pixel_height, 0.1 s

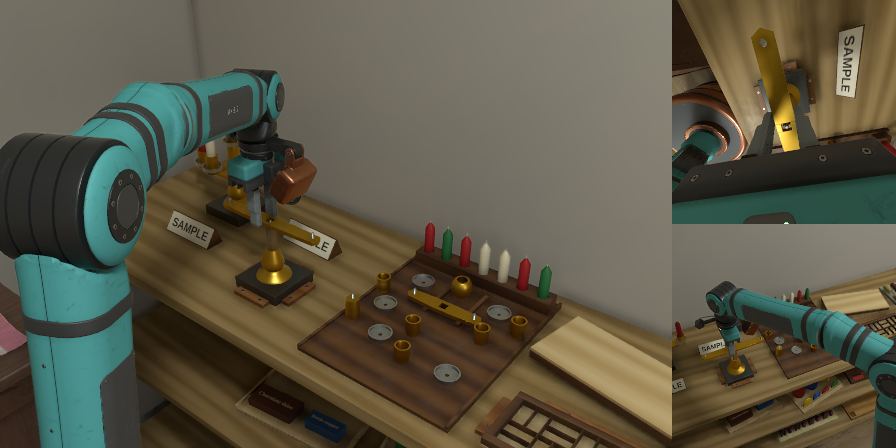R -140 637 1114, 0 100 0, 64 0 77, 28. Camera 782, -1 51 86, 100 2 0

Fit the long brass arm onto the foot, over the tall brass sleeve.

R263220132500500500473
